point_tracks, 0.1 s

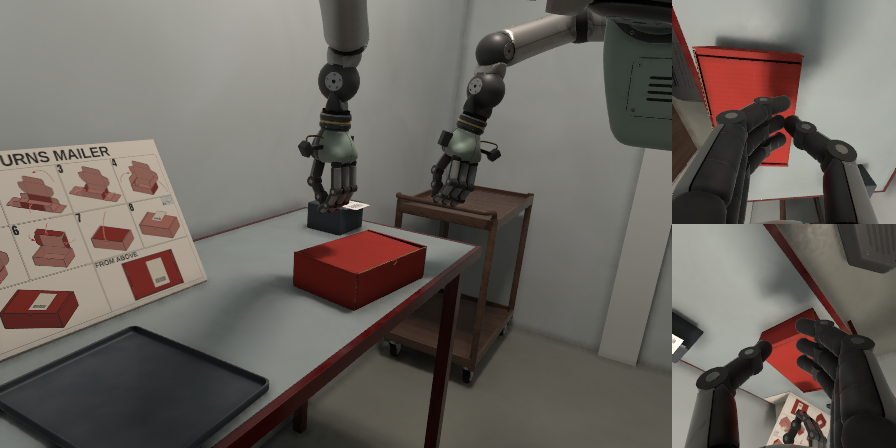R 232 -65 1118, -33 90 28, 33 39 -86, 25, tips 0 -22 145, 23 21 147, 0 21 147, -23 21 147. L -15 -40 1003, -9 95 31, -76 -26 59, 0, tips 0 9 145, 23 -3 146, 0 -6 147, -23 -3 146. Base. Camera 407, 6 -96 -28
0: (462.7, 141.5, 1.084)
1: (435.6, 189.8, 1.137)
2: (446.0, 196.8, 1.099)
3: (0.000, -0.022, 0.145)
4: (0.023, 0.021, 0.147)
5: (0.000, 0.021, 0.147)
6: (-0.023, 0.021, 0.147)
10: (332.6, 141.8, 0.966)
11: (323.4, 201.4, 1.009)
12: (331.1, 203.8, 0.997)
13: (0.000, 0.009, 0.145)
14: (0.023, -0.003, 0.146)
15: (0.000, -0.006, 0.147)
16: (-0.023, -0.003, 0.146)
base: (0.000, 0.000, 0.000)

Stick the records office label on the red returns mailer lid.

0: (463.1, 144.4, 1.104)
1: (431.8, 187.6, 1.165)
2: (436.4, 194.6, 1.125)
4: (0.023, 0.020, 0.147)
6: (-0.023, 0.020, 0.147)
10: (332.4, 142.2, 0.966)
11: (323.3, 201.7, 1.009)
12: (330.9, 204.2, 0.997)
13: (0.000, 0.006, 0.143)
14: (0.023, -0.002, 0.146)
15: (0.000, -0.002, 0.146)
